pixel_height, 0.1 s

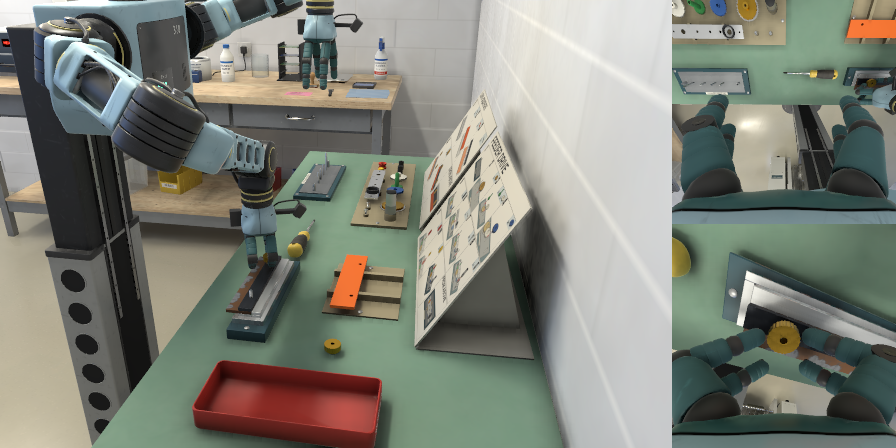R -146 533 974, 0 100 0, 20 0 -98, 31, tips 19 -24 109, 19 24 109, -19 23 109, -19 -24 109. L -34 222 1275, 0 100 0, -18 0 -98, 112, tips 19 66 131, 19 -66 131, -19 -66 131, -19 66 131. Base. Camera 577, 0 41 91, 100 0 0

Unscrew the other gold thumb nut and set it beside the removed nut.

R262262044500576500501t500501500i500500500m500500500r500500500 L320077355 B500500500
